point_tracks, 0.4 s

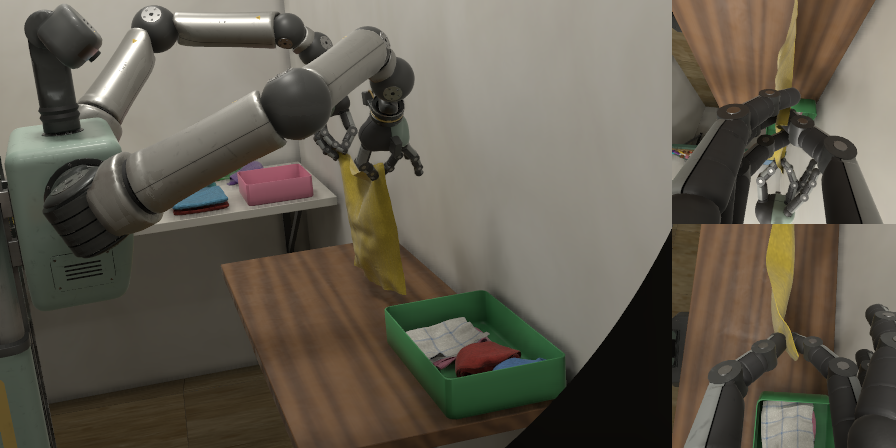R 78 -99 1746, -7 63 77, 91 -27 31, 0, tips 0 -6 146, 23 78 145, 0 8 148, -23 78 145. L 8 -155 1948, 23 96 -19, 95 -17 26, 0, tips 0 4 146, 23 4 145, 0 -12 148, -23 2 145. Base. Camera 686, -9 -96 -27
0: (383.5, 125.7, 1.653)
1: (371.5, 172.2, 1.743)
2: (381.0, 169.5, 1.749)
3: (0.000, -0.006, 0.146)
4: (0.023, 0.078, 0.145)
5: (0.000, 0.008, 0.148)
6: (-0.023, 0.078, 0.145)
10: (326.3, 97.4, 1.971)
11: (343.5, 149.3, 1.951)
12: (334.5, 150.7, 1.946)
13: (0.000, 0.004, 0.146)
14: (0.023, 0.004, 0.145)
15: (0.000, -0.012, 0.148)
16: (-0.023, 0.002, 0.145)
base: (0.000, 0.000, 0.000)

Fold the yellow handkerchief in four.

0: (384.9, 126.2, 1.656)
1: (373.0, 172.6, 1.745)
2: (382.5, 169.8, 1.751)
3: (0.000, 0.004, 0.140)
5: (0.000, -0.008, 0.140)
10: (327.7, 97.9, 1.974)
11: (344.9, 149.8, 1.954)
12: (335.8, 151.2, 1.948)
13: (0.000, -0.006, 0.141)
15: (0.000, -0.002, 0.145)
